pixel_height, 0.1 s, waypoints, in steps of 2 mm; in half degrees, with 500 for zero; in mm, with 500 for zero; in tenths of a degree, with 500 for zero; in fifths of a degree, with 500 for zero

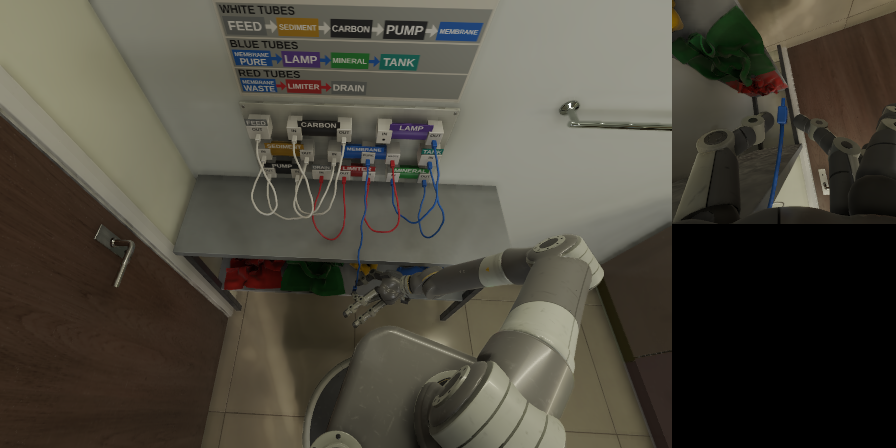R 81 1112 383, -79 59 14, -32 -21 -92, 26, tips 0 -26 176, 30 124 157, 0 24 178, -30 123 159. Base. Head 22 60. Camera 1770, 0 86 50, 100 0 0

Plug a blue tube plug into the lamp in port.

R357287329500502500494t500505500i500499500m500495500r500502498 B500500500
